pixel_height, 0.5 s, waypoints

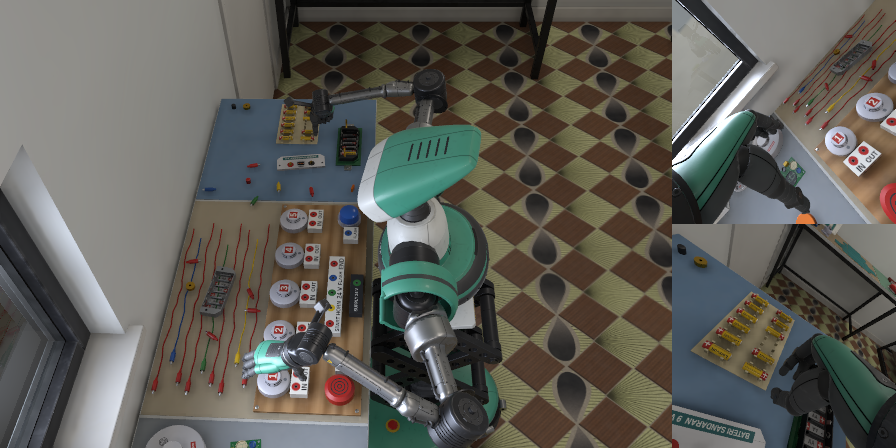R -121 1496 1673, -11 99 -3, 6 4 100, 10, tips 15 29 124, 15 64 125, 7 44 75, -10 40 66, -22 39 60. L -177 1318 688, 0 100 0, 95 0 -31, 96, tips 15 12 123, 21 -106 124, 4 -106 125, -13 -107 122, -28 -104 102. Base. Camera 1563, -3 77 64, 100 4 0

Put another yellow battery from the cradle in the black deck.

R308130043504500503501t501500500i500500500m500500500r500500499l500500500 L276369245 B500500500
